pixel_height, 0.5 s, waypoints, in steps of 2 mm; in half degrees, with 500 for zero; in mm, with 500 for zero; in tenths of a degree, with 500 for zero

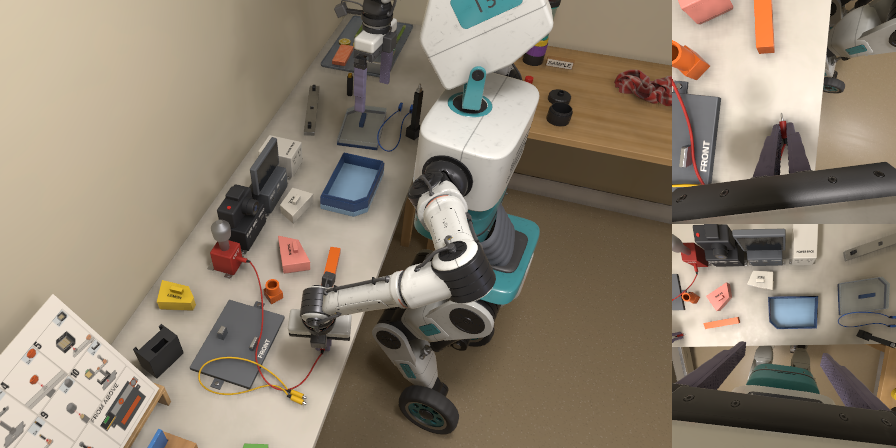R 90 765 1174, 0 100 0, 48 0 88, 128. L -29 1134 694, 2 97 26, 100 0 -9, 10. Base. Camera 1928, 0 72 69, 100 0 0

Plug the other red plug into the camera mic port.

R377086568500521500460 L321324434500487500490 B500500500
